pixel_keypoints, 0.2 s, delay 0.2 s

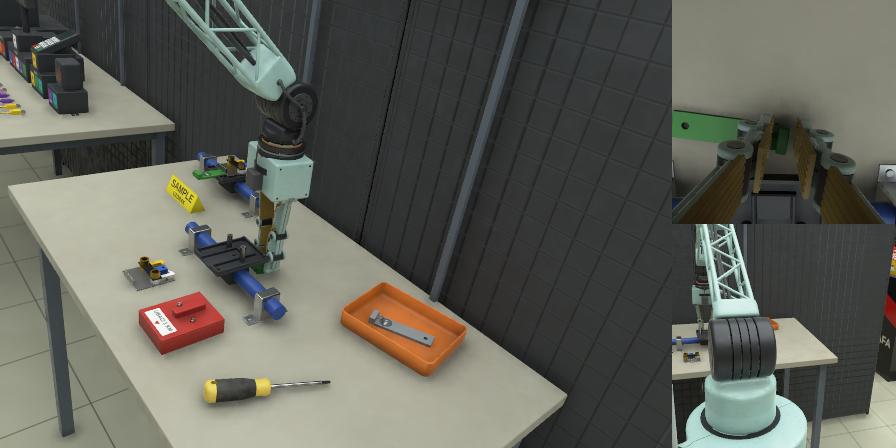R -142 70 1138, -16 87 47, 54 47 -69, 23. Base. Camera 651, 16 -87 -47

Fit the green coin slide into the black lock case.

R438476502427544502437559502 B500500500
